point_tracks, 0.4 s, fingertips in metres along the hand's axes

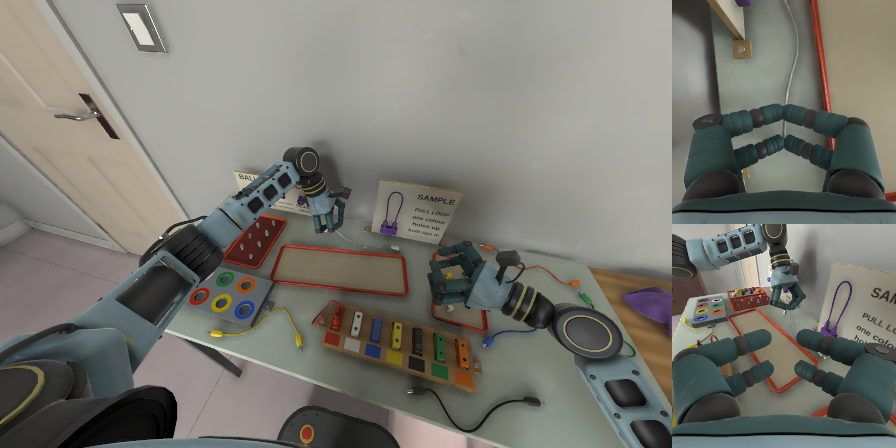R 188 75 452, -73 -34 59, 67 -53 52, 21, tips 19 -18 109, 19 19 109, -19 18 109, -19 -18 109. L 0 10 659, 37 72 59, -30 69 -65, 0, tips 19 5 111, 19 -7 112, -19 -6 111, -19 7 111. Base. Camera 515, 0 -70 -71
0: (496.8, 291.0, 0.381)
1: (423.3, 266.3, 0.441)
2: (432.4, 253.9, 0.463)
3 thumb: (0.019, -0.018, 0.109)
4 index: (0.019, 0.019, 0.109)
5 middle: (-0.019, 0.018, 0.109)
6 ring: (-0.019, -0.018, 0.109)
10: (317.9, 194.0, 0.589)
11: (333.9, 228.8, 0.653)
12: (336.0, 224.1, 0.666)
13 thumb: (0.019, 0.005, 0.111)
14 index: (0.019, -0.007, 0.112)
15 middle: (-0.019, -0.006, 0.111)
16 ring: (-0.019, 0.007, 0.111)
base: (0.000, 0.000, 0.000)

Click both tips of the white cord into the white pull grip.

0: (496.7, 290.9, 0.381)
1: (423.2, 266.3, 0.442)
2: (432.4, 253.9, 0.463)
10: (334.7, 179.9, 0.512)
11: (357.6, 214.3, 0.584)
12: (357.4, 208.6, 0.597)
13 thumb: (0.019, -0.011, 0.096)
14 index: (0.019, 0.016, 0.089)
15 middle: (-0.019, 0.015, 0.090)
16 ring: (-0.019, -0.014, 0.090)
